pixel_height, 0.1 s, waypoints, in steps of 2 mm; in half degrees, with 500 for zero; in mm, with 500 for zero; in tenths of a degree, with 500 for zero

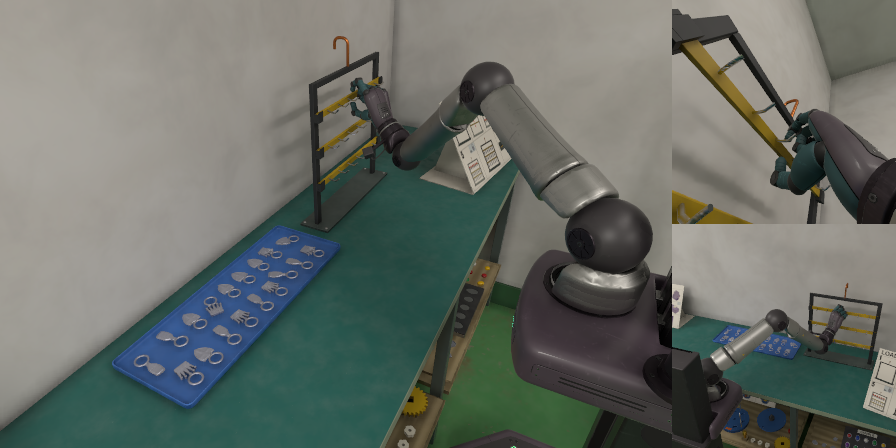R 36 394 1275, -61 0 79, -3 -100 -2, 15, tips 17 26 107, 18 68 108, 6 44 74, -10 40 64, -21 39 59. Base. Camera 1496, -1 54 84, 100 1 0

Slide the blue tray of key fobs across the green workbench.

R353095551t500500500i500500500m500500500r500500501l500500501 B500500500
